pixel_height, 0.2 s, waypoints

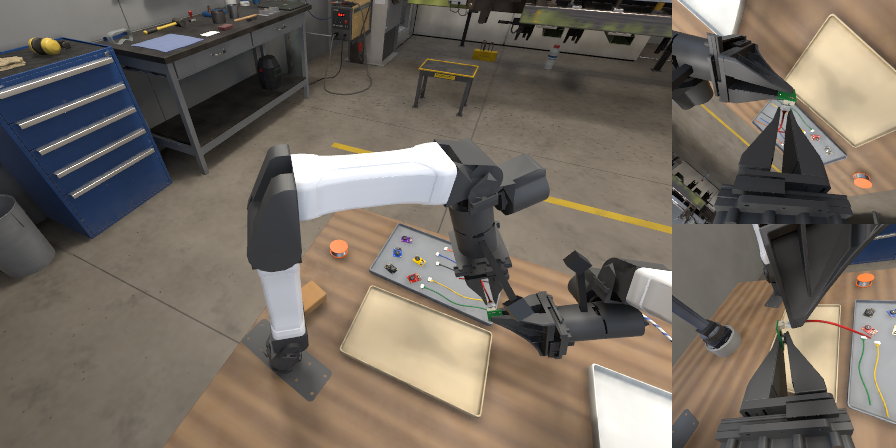R 268 474 268, -93 35 7, 9 6 99, 7. L 254 451 288, 39 92 -1, -92 39 6, 11. Camera 649, 0 70 72, 100 0 0

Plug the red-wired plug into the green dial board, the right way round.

R497315176499500500493 L486297197501501501490
